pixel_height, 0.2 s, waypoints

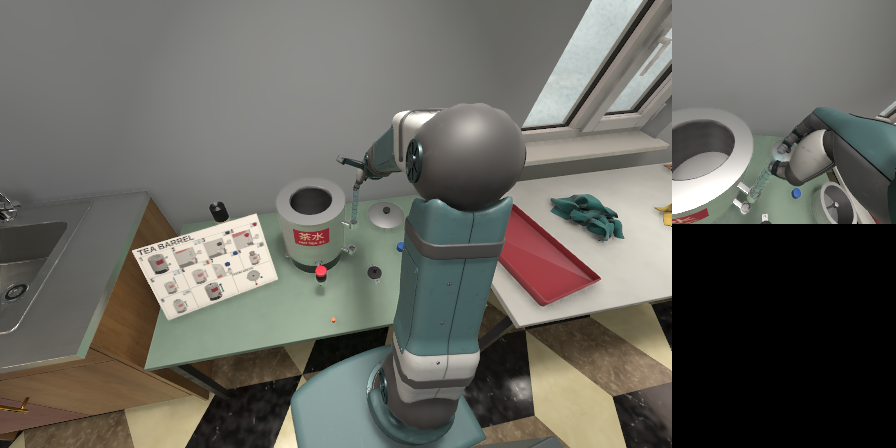R 67 540 645, -31 94 13, 35 -1 94, 5, tips 15 33 123, 16 61 125, 7 45 63. Base. Camera 990, 0 75 66, 100 0 0

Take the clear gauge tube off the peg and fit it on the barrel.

R356190424500500500495t502517494i503482493m500500500 B500500500
